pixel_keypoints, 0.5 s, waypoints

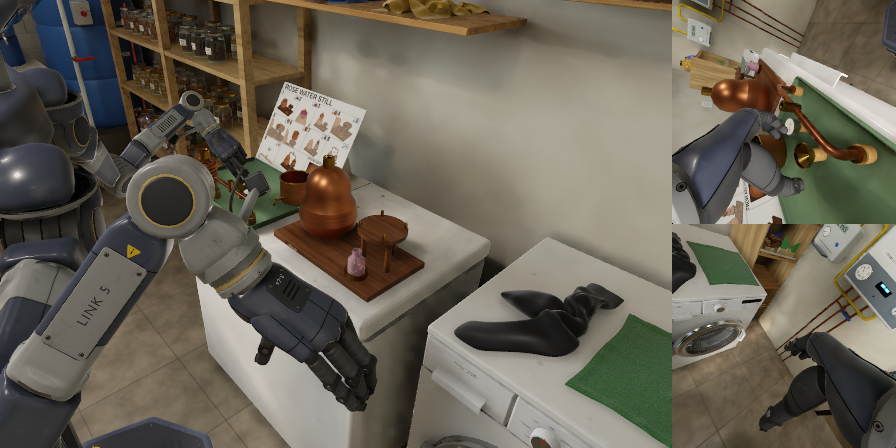R -26 156 498, 1 84 55, 96 15 -25, 96, tips 15 -12 123, 21 106 124, 4 106 125, -13 107 122, -28 104 102. L -304 -157 1412, 37 63 68, -54 -45 71, 70, tips 15 -4 125, 24 -89 125, 6 -89 125, -10 -40 66, -21 -39 59. Base. Camera 712, 2 -85 -53

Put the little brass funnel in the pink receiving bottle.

R470587500 L383394515400430510409443519t500493500i500511500m500511500r500500500l501500500 B500500500
